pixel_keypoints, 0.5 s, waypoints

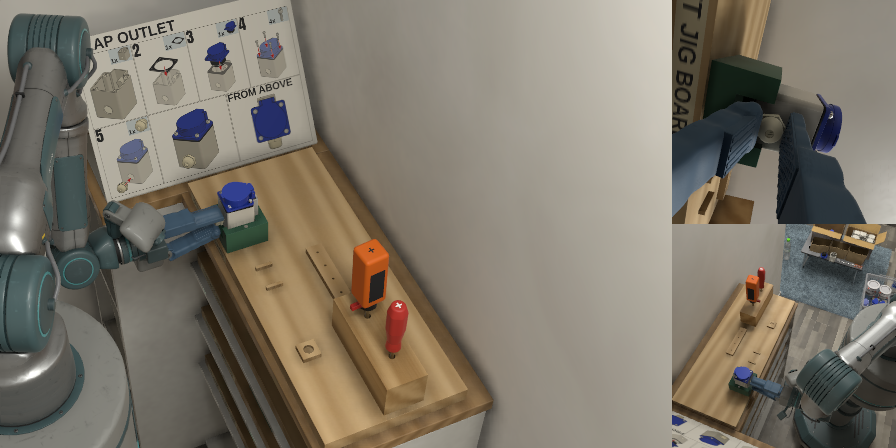R -208 -13 1916, 90 -29 32, 5 -67 -74, 18. Base. Camera 1503, 4 -67 -74

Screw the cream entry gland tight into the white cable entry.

R312518499379502503379474495
